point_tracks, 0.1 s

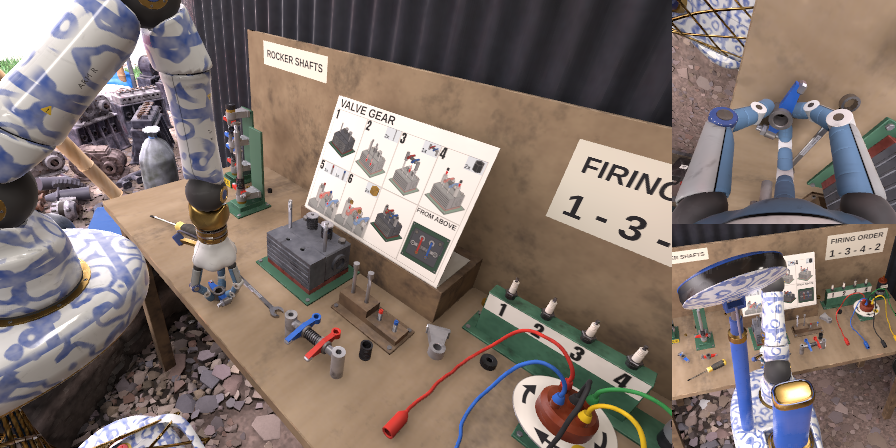R -258 149 828, -7 83 55, 77 -30 56, 21, tips 0 -21 147, 13 9 145, -15 11 145. Base. Camera 609, 7 -84 -54
0: (213.4, 247.0, 0.763)
1: (210.3, 293.8, 0.817)
2: (227.8, 286.3, 0.840)
3: (0.000, -0.021, 0.147)
4: (0.013, 0.009, 0.145)
5: (-0.015, 0.011, 0.145)
base: (0.000, 0.000, 0.000)

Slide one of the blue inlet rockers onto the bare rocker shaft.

0: (212.6, 239.5, 0.756)
1: (212.9, 285.8, 0.814)
2: (224.1, 281.1, 0.829)
3: (0.000, -0.006, 0.140)
4: (0.006, -0.001, 0.140)
5: (-0.005, -0.001, 0.138)
